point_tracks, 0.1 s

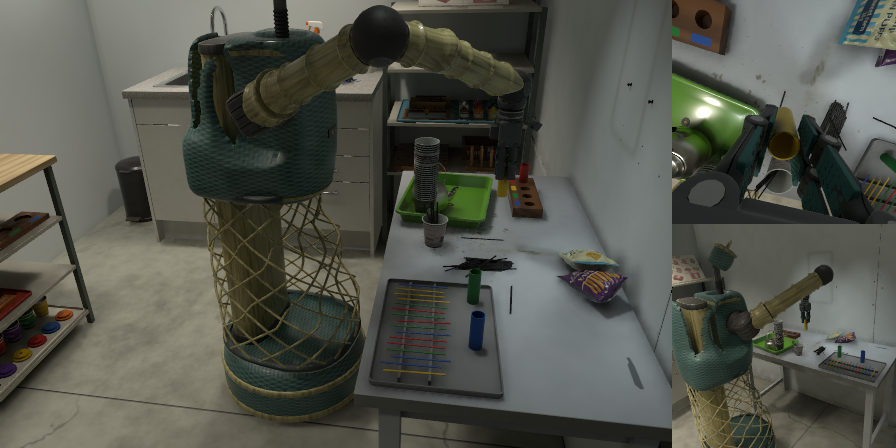R 464 -145 1509, 4 90 44, -18 44 -88, 26. Base. Camera 778, -4 -89 -45
0: (508.4, 127.5, 1.456)
1: (503.4, 167.0, 1.529)
2: (504.8, 173.0, 1.489)
base: (0.000, 0.000, 0.000)

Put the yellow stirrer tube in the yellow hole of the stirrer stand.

0: (510.5, 123.4, 1.504)
1: (505.7, 161.9, 1.577)
2: (507.1, 167.5, 1.538)
